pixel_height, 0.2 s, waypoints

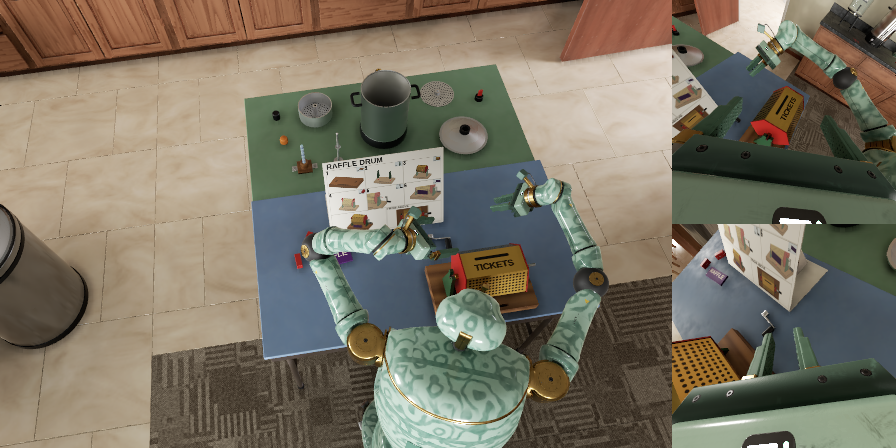R 474 1544 927, -67 70 24, 46 13 88, 28. L 239 1314 692, 81 48 33, 44 -14 -89, 110. Base. Camera 1758, -3 87 49, 100 4 0

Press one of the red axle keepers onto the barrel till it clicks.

R492199218510500494500 L440235443 B500500500
